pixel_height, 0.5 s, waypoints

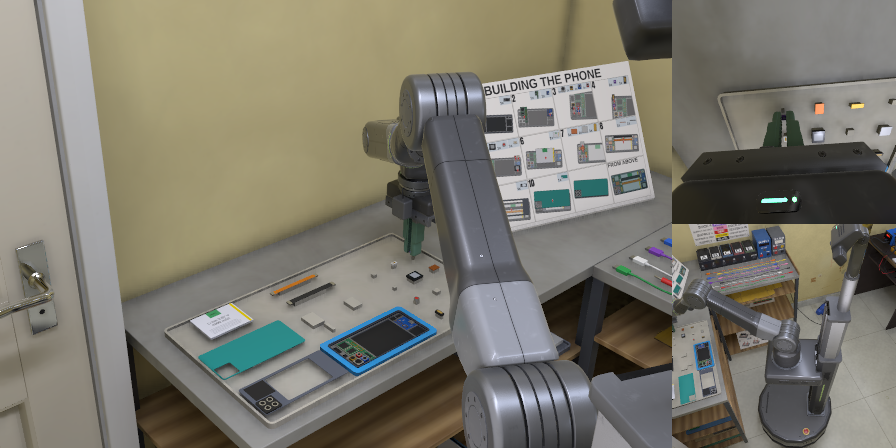R 152 831 1426, 0 100 0, 64 1 -77, 6. Base. Camera 866, 1 48 88, 100 -1 0

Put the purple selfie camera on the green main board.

R378290046499500500501 B500500500
